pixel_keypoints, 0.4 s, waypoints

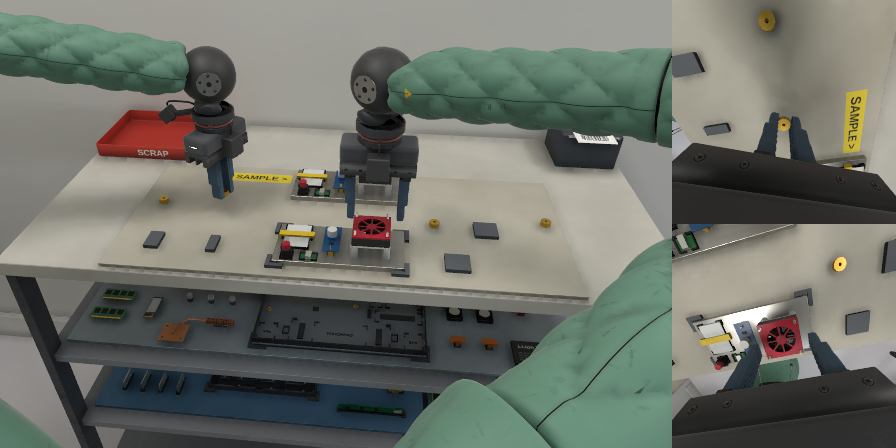R 62 -21 864, -1 82 58, 100 6 -7, 66. L -202 -64 994, 0 82 57, 48 -50 72, 16. Camera 569, 1 -82 -58

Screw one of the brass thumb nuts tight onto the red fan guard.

R620334514582436515637443510 L453335418460430421451441426
